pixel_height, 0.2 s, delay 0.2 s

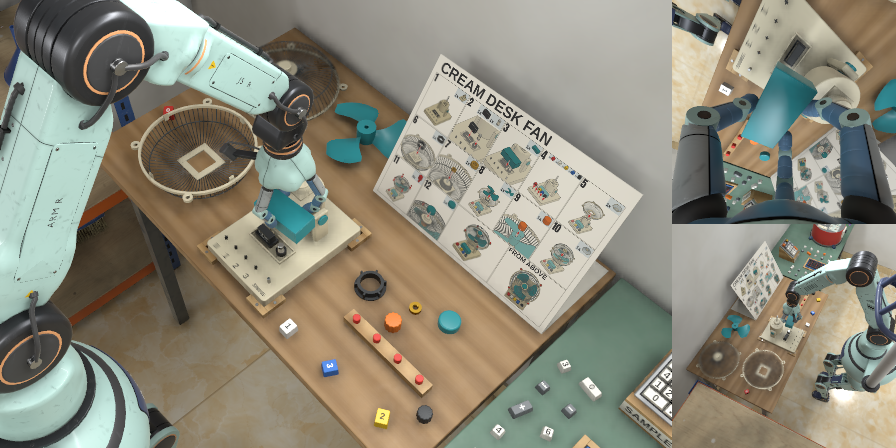R -77 999 749, 1 100 0, 67 -1 75, 50, tips 0 -40 147, 25 16 145, -25 16 146. Base. Camera 1168, 0 81 58, 100 0 0

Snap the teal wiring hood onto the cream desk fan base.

R273213107501511501485t500516496i500490498m499489499
